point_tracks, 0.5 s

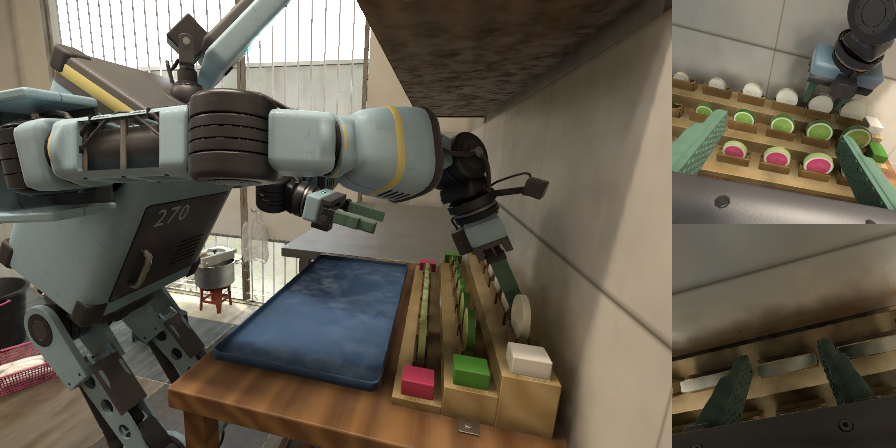R 261 98 525, 43 90 6, -29 20 -94, 60. L 70 -7 653, 94 29 -20, -26 19 -95, 100. Base. Camera 310, 3 -98 -21
0: (477.0, 215.9, 0.518)
1: (504.9, 279.2, 0.562)
2: (514.5, 299.2, 0.487)
10: (313.3, 201.6, 0.678)
11: (367.2, 225.7, 0.596)
12: (377.7, 214.0, 0.710)
base: (0.000, 0.000, 0.000)

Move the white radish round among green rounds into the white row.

0: (447.9, 182.2, 0.507)
1: (485.5, 243.6, 0.561)
2: (495.4, 265.0, 0.458)
10: (313.2, 201.5, 0.677)
11: (367.0, 225.6, 0.596)
12: (377.6, 213.9, 0.710)
